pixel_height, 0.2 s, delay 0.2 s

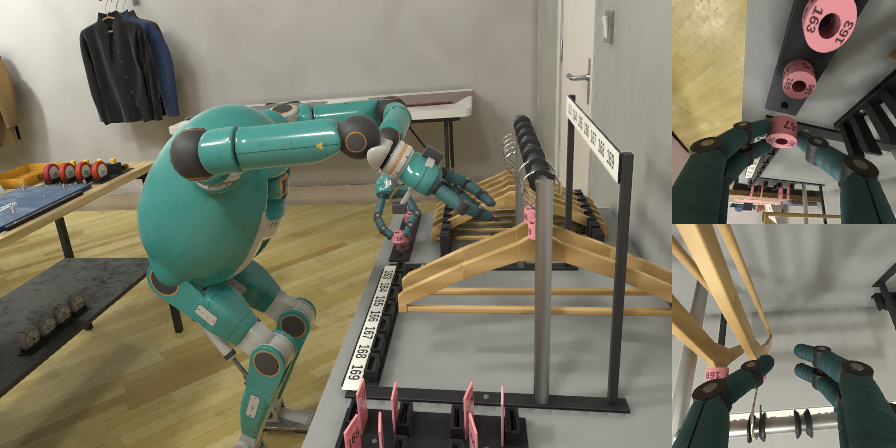R 208 323 919, 81 57 -14, 18 -2 98, 21, tips 0 -19 146, 12 19 146, -12 18 146. L 100 511 1351, 0 84 -54, 100 2 3, 24, tips 0 20 145, 12 -21 146, -12 -21 146. Base. Camera 547, -3 33 94, 99 10 0

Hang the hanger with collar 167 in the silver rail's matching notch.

R481201204501499501501t500500500i500500500m500499500 L399205080501488525485t500490497i500509497m500508498 B500500500
